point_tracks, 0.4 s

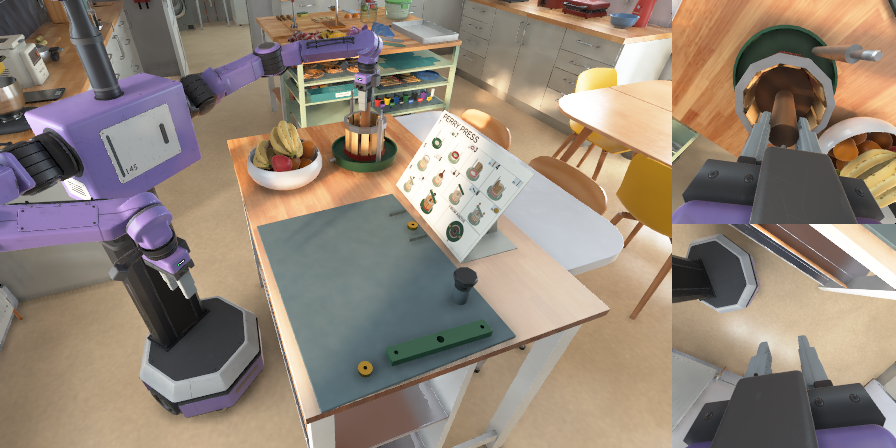R -342 139 845, 6 73 68, 86 32 -40, 38. L 110 -440 1404, 1 77 64, -56 53 -63, 35. Base. Camera 1674, -1 -77 -64
0: (161.4, 248.9, 0.763)
1: (172.3, 280.6, 0.857)
2: (190.4, 290.6, 0.833)
10: (366.4, 70.7, 1.327)
11: (361.0, 106.5, 1.386)
12: (368.7, 101.5, 1.421)
base: (0.000, 0.000, 0.000)

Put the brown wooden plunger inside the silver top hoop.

0: (161.0, 249.2, 0.763)
1: (172.0, 280.9, 0.856)
2: (190.1, 290.9, 0.833)
10: (365.4, 85.3, 1.359)
11: (362.6, 118.0, 1.430)
12: (365.3, 116.1, 1.443)
